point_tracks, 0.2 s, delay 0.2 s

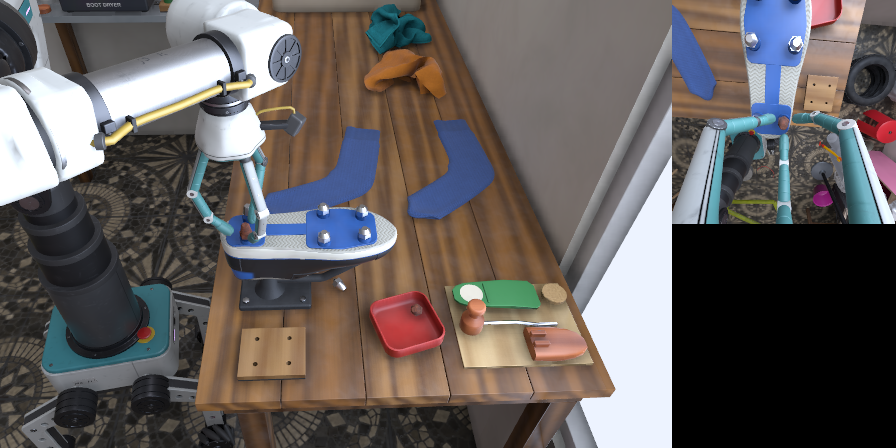R -132 4 756, -1 72 70, -39 64 -66, 30, tips 0 -22 199, 18 11 199, -19 11 199. Base. Camera 710, 1 -72 -70
0: (233.1, 159.2, 0.672)
1: (252.1, 215.0, 0.773)
2: (234.4, 237.3, 0.739)
3: (0.000, -0.022, 0.199)
4: (0.018, 0.011, 0.199)
5: (-0.019, 0.011, 0.199)
base: (0.000, 0.000, 0.000)

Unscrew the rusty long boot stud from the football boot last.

0: (233.0, 159.3, 0.672)
1: (260.7, 224.1, 0.759)
2: (225.8, 227.6, 0.753)
3: (0.000, -0.021, 0.199)
5: (-0.018, 0.011, 0.199)
